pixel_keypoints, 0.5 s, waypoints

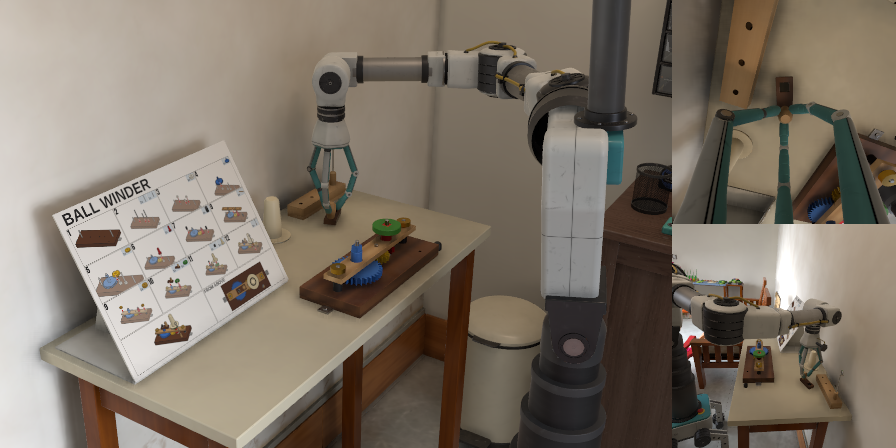R -12 -41 2018, -1 91 42, 74 29 -60, 17, tips 0 -12 199, 13 8 199, -15 9 199. Base. Camera 869, 1 -90 -43

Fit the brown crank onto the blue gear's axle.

R504381456497459452508459462t500508497i489495496m510494496 B500500500
